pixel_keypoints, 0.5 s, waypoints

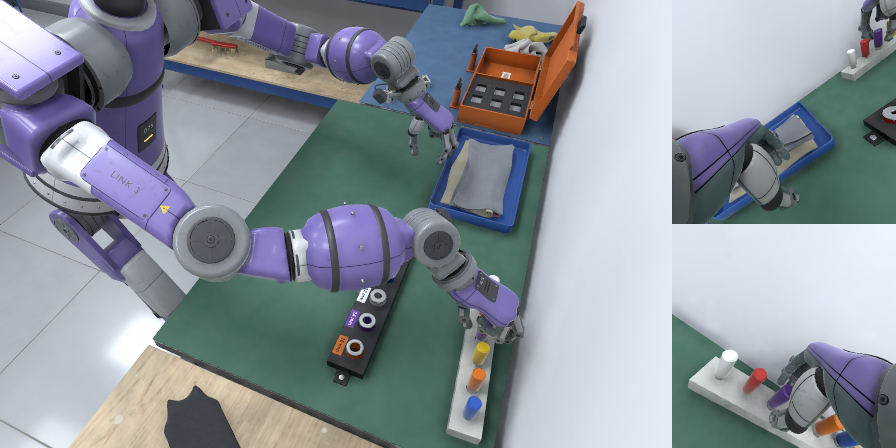R 243 170 760, 6 70 71, 92 24 -32, 35, tips 15 22 124, 24 72 125, 6 72 125, -10 40 66. L 206 -157 1035, 0 69 73, -92 -28 27, 42, tips 15 -19 124, 23 -76 126, 6 -75 125, -10 -40 66. Base. Camera 731, 0 -68 -73

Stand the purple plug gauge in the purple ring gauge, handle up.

R658588504630647503661661505t499502500i500497500m500498500r500500500 L599324500579390499603398501t500501500i500500500m500500500r500500500 B500500500
